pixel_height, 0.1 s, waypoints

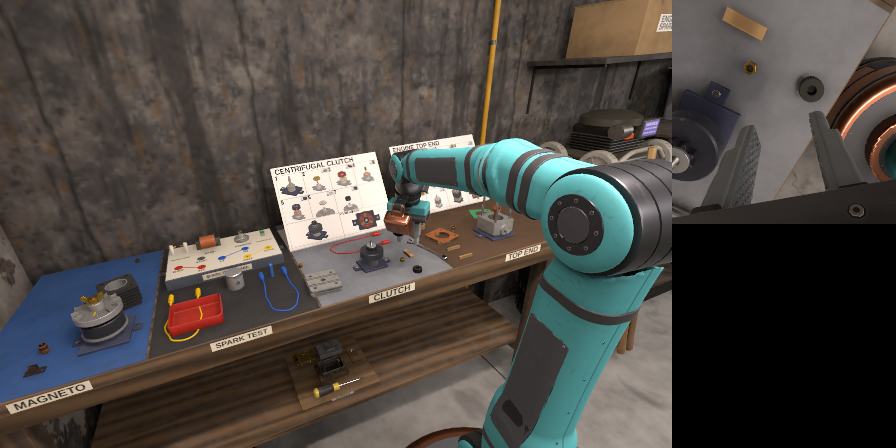R 182 476 899, 3 100 7, 88 0 -48, 39. Base. Camera 583, -3 42 91, 100 6 0

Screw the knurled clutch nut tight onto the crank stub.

R416250070493500503500 B500501500
